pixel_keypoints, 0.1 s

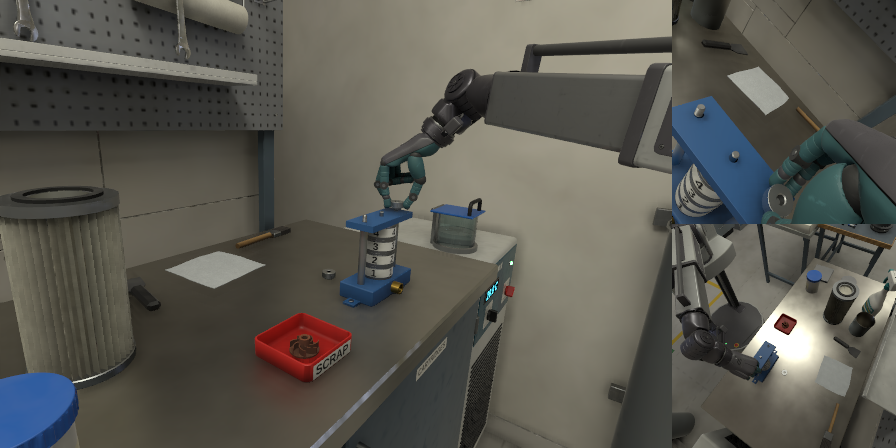R 120 -44 764, -4 97 26, -93 -12 34, 20, tips 15 30 121, 24 65 123, 6 66 123, -8 30 75, -17 31 67. Base. Camera 319, 4 -96 -26

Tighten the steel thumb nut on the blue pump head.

R565372500565467496555463502t501509497i499494498m500496499r500499497l501499496 B500500500
